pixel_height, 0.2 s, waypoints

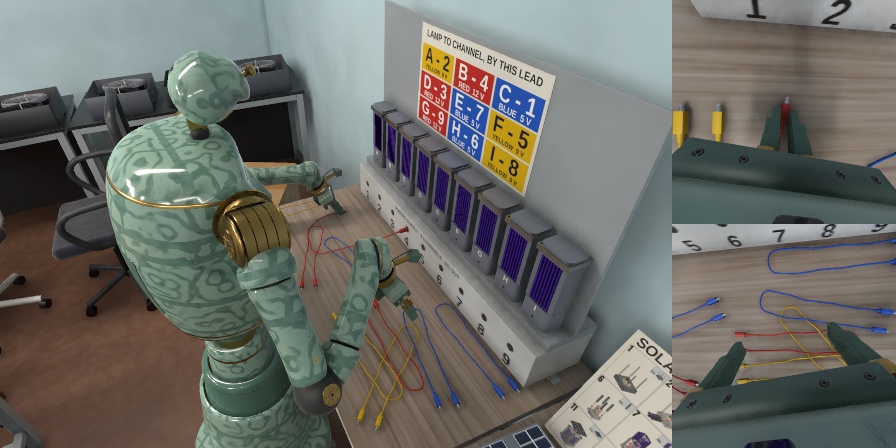R 104 828 719, 31 93 20, 53 1 -85, 110. L -42 965 1284, 50 86 9, 17 0 -98, 11. Base. Camera 981, -4 63 78, 100 6 0

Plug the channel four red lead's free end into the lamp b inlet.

R396299152 L339208020499500500489 B500500500
